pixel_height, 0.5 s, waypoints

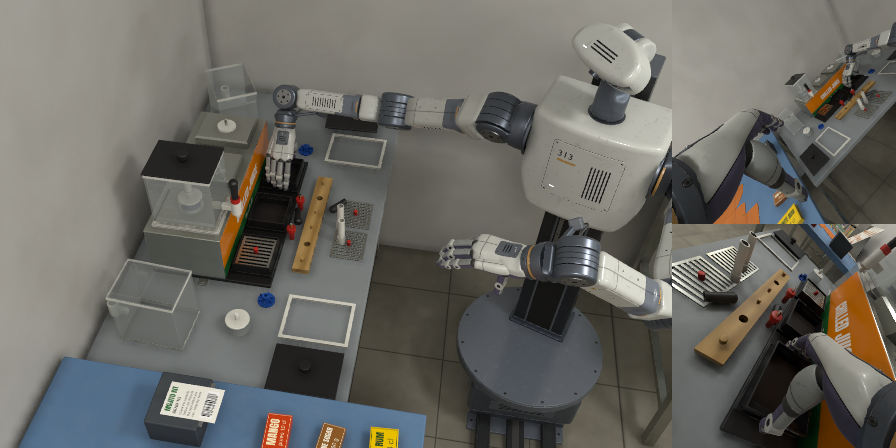R -131 1485 1603, 1 100 3, -18 3 -98, 96, tips 15 -19 119, 21 107 124, 5 102 126, -12 102 122, -28 106 101. L 262 1069 884, -31 93 18, 81 36 -46, 96, tips 15 12 123, 21 -106 124, 4 -106 125, -13 -107 122, -28 -104 102. Base. Camera 1527, 0 73 68, 100 -1 0

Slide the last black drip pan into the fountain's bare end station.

R287166064498500509497t499508502i501492502m500493500r500497500 L472270458500500500500
